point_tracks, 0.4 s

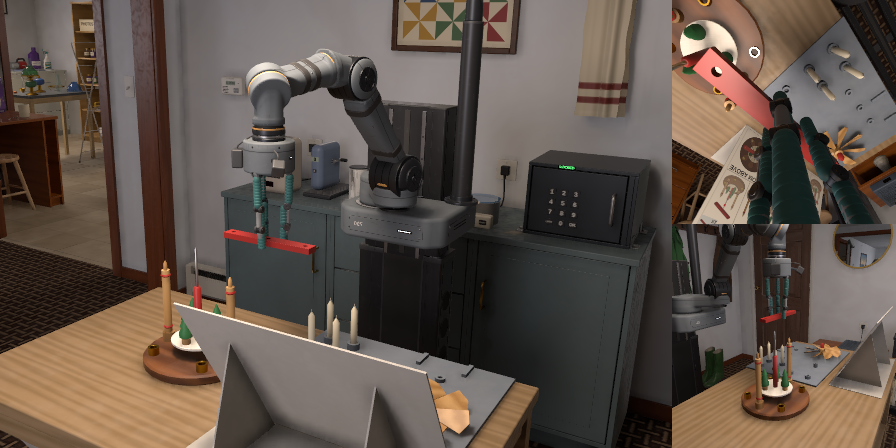R -132 29 1370, -1 96 26, 52 -22 83, 38. Base. Camera 675, 2 -96 -27
0: (268.5, 178.6, 1.338)
1: (260.4, 241.0, 1.346)
2: (277.6, 234.2, 1.394)
base: (0.000, 0.000, 0.000)

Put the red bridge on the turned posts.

0: (218.2, 169.6, 1.342)
1: (212.2, 231.4, 1.352)
2: (227.8, 226.2, 1.392)
